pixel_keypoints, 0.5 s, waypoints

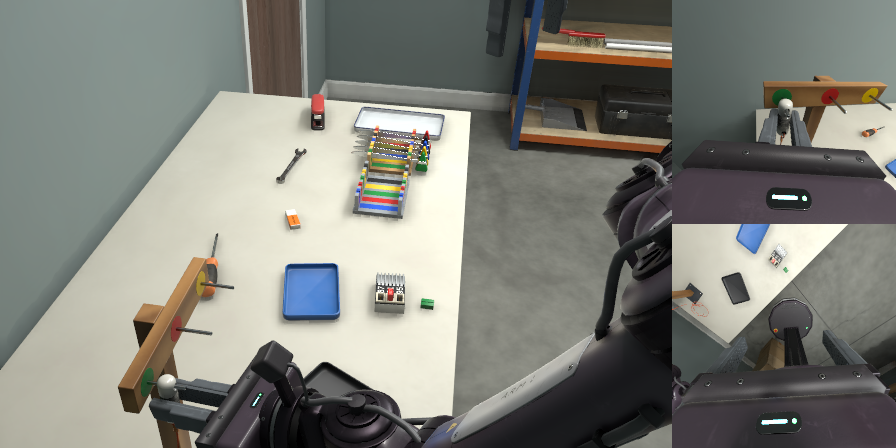R 238 -239 851, 0 81 58, 75 -39 54, 110. L -162 173 666, -90 -5 43, 39 -54 75, 17. Camera 1657, 0 -81 -58

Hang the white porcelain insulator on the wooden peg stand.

R703103500 L448793495349750487337772506
